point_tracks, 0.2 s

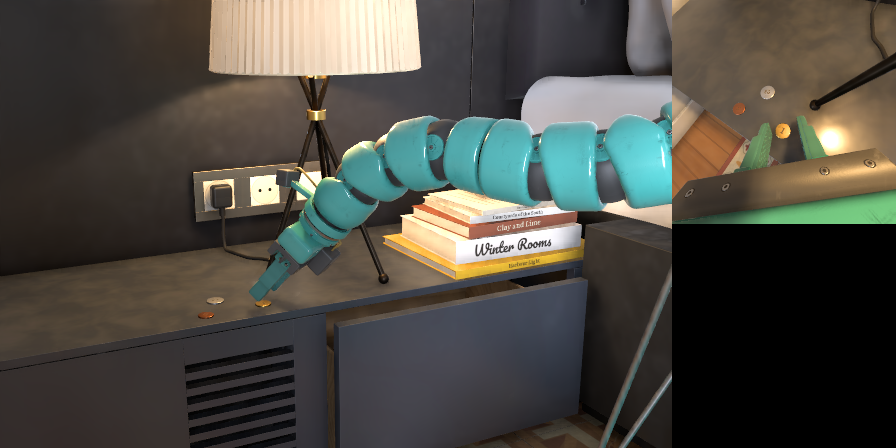R -97 87 1072, -60 67 44, 39 -23 89, 36. Camera 380, -1 -97 -25
0: (316.5, 228.2, 1.019)
1: (256.7, 290.8, 1.047)
2: (275.5, 278.7, 1.097)

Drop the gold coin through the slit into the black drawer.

0: (315.1, 230.3, 1.019)
1: (255.3, 292.9, 1.047)
2: (274.2, 280.7, 1.096)
